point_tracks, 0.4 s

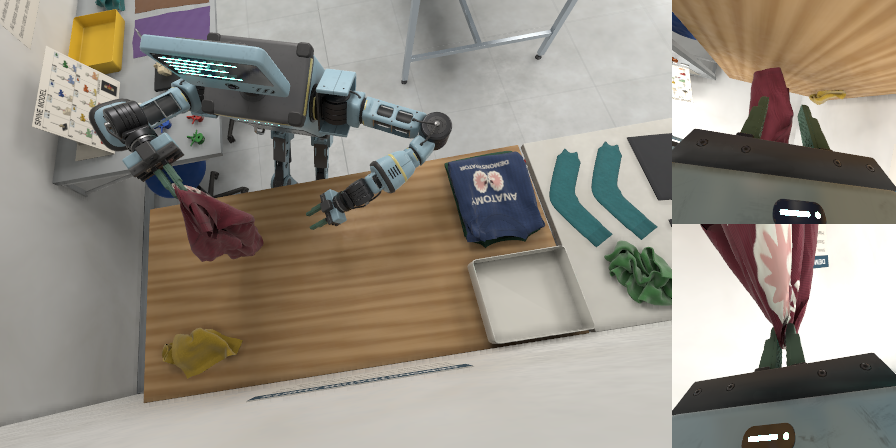R -353 -74 764, 61 79 -8, 79 -59 15, 8. L -84 -13 1189, -77 42 48, 28 90 -34, 42. Base. Camera 1270, -9 -32 -94
0: (147.4, 148.4, 0.773)
1: (172.3, 193.4, 0.762)
2: (182.9, 186.3, 0.766)
10: (337.6, 203.7, 1.131)
11: (313.3, 227.2, 1.178)
12: (308.7, 211.4, 1.199)
base: (0.000, 0.000, 0.000)

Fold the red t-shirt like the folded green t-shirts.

0: (145.8, 160.2, 0.813)
1: (170.6, 203.4, 0.808)
2: (179.7, 197.3, 0.811)
10: (319.5, 210.7, 1.114)
11: (300.0, 233.2, 1.183)
12: (297.0, 217.0, 1.204)
